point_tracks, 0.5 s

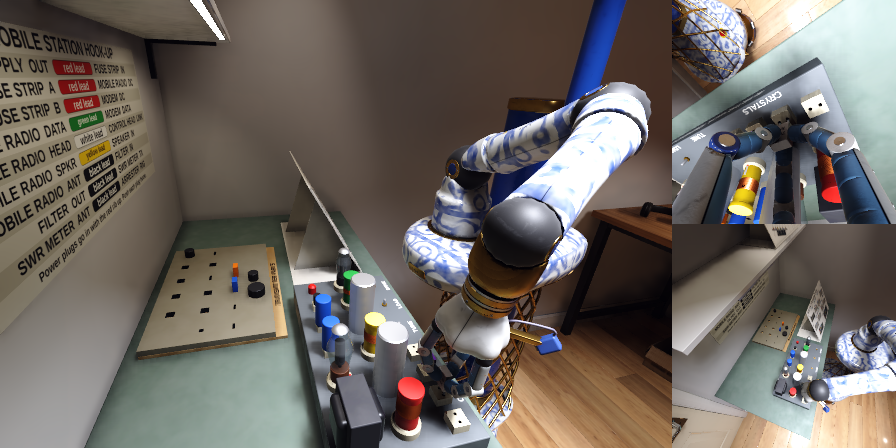R 161 221 489, -14 84 52, -73 26 -63, 9, tips 0 -13 146, 11 6 145, -11 6 146. Base. Camera 497, 3 -92 -40
0: (475.1, 316.8, 0.427)
1: (450.9, 369.0, 0.498)
2: (440.3, 380.0, 0.480)
3: (0.000, -0.013, 0.146)
4: (0.011, 0.006, 0.145)
5: (-0.011, 0.006, 0.146)
base: (0.000, 0.000, 0.000)

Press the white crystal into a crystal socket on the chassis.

0: (478.5, 323.0, 0.423)
1: (450.7, 370.8, 0.499)
2: (440.7, 381.5, 0.481)
3: (0.000, 0.007, 0.134)
4: (-0.011, -0.006, 0.129)
5: (0.012, -0.012, 0.127)
